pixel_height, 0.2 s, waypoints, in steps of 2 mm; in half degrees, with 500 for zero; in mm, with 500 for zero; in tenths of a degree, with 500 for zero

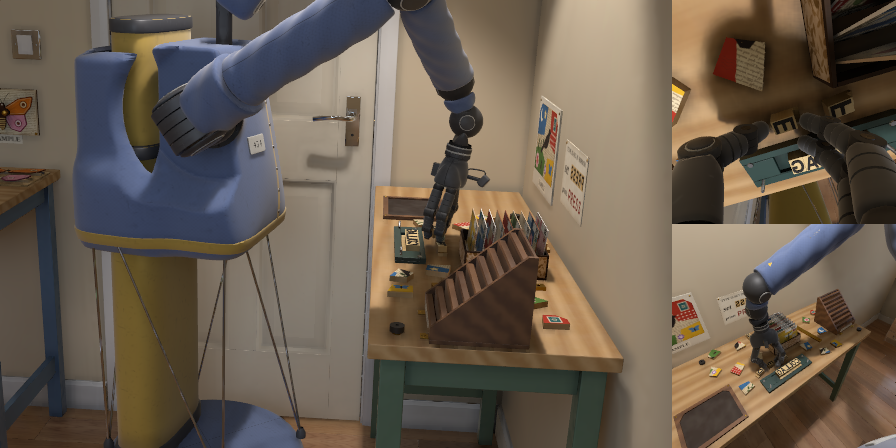R 262 561 1898, -17 98 -2, -41 -9 -91, 36, tips 0 -30 176, 15 28 178, -15 29 178. Base. Camera 1414, 1 28 96, 100 -3 0

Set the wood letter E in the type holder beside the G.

R438229427500500500490t500506500i500496501m500495500 B500500500
